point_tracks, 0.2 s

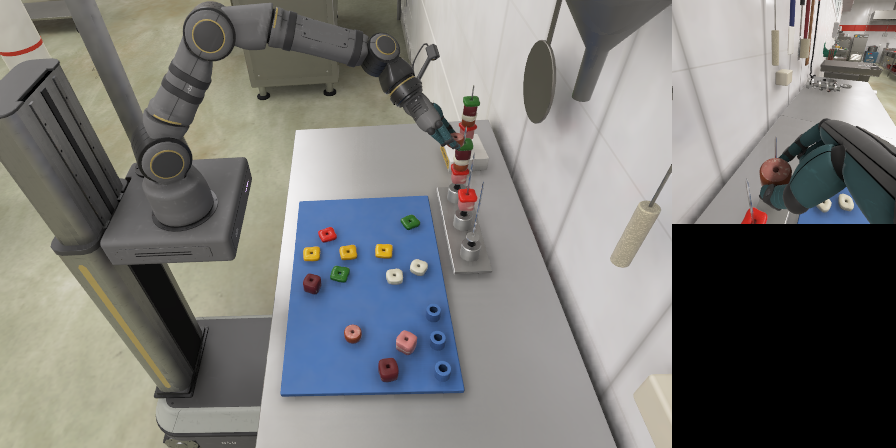R 228 -162 901, 73 49 48, -1 71 -70, 15, tips 13 20 104, 13 57 105, 6 38 53. Base. Camera 794, -7 -70 -71
0: (412.7, 100.9, 0.843)
1: (451.7, 133.6, 0.913)
2: (454.8, 144.3, 0.888)
3: (0.013, 0.020, 0.104)
4: (0.013, 0.057, 0.105)
5: (0.006, 0.038, 0.053)
base: (0.000, 0.000, 0.000)

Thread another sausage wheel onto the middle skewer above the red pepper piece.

0: (418.9, 101.6, 0.842)
1: (458.1, 136.5, 0.907)
2: (460.0, 142.7, 0.893)
3: (0.013, 0.027, 0.102)
4: (0.014, 0.049, 0.103)
5: (0.006, 0.037, 0.053)
